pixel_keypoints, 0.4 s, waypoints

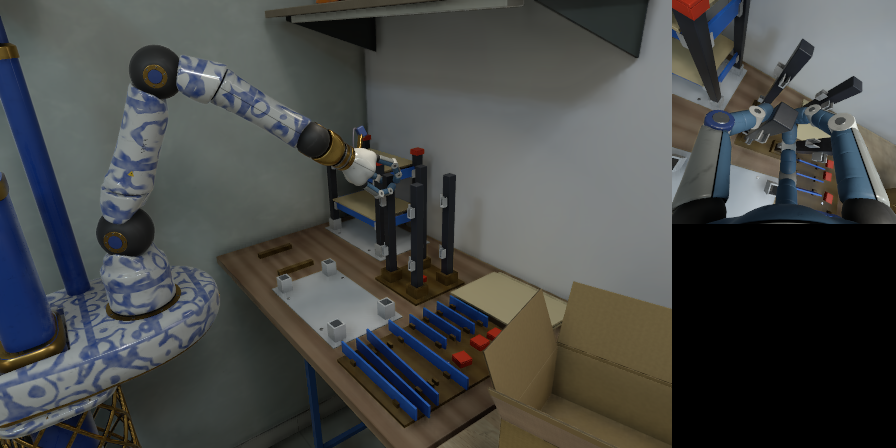R 133 -99 1160, 73 32 61, 53 30 -79, 17, tips 0 -22 145, 13 10 143, -4 10 141. Base. Camera 649, -7 -92 -40

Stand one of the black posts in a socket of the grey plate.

R518382482550413478556416488t501529483i479477481m502478492
